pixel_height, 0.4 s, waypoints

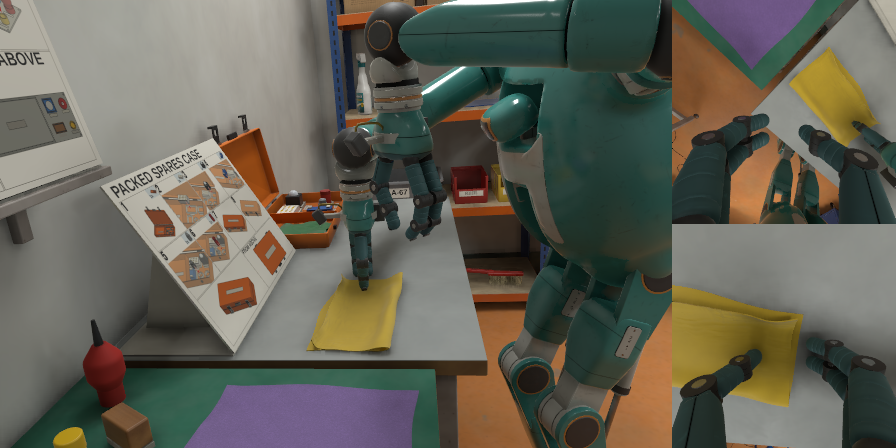R 15 382 890, -1 100 -2, 1 2 100, 48, tips 0 -33 145, 12 32 147, -12 32 147. L 73 213 658, 1 100 0, -55 1 83, 32, tips 0 25 145, 12 -24 147, -12 -24 147. Base. Camera 400, -3 30 95, 100 9 0

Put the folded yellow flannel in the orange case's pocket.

R362276015500499500501t500500500i500500500m500500500 L404222187500500500499t500500500i500500500m500500500 B500500500
